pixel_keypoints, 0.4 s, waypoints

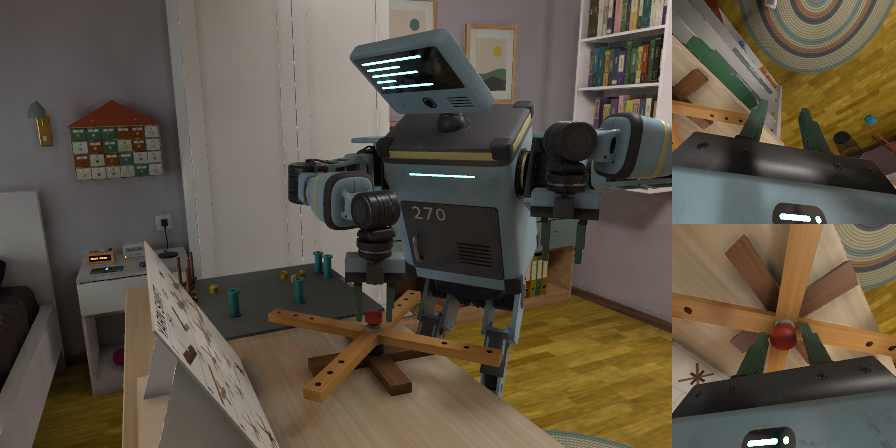R 74 176 971, 0 97 22, 100 1 -6, 46. L 415 58 920, 3 98 21, 89 7 -46, 44. Base. Camera 482, -3 -98 -22

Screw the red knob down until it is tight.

R538545500525633500548634501 L727449500742548500704543500 B500500500
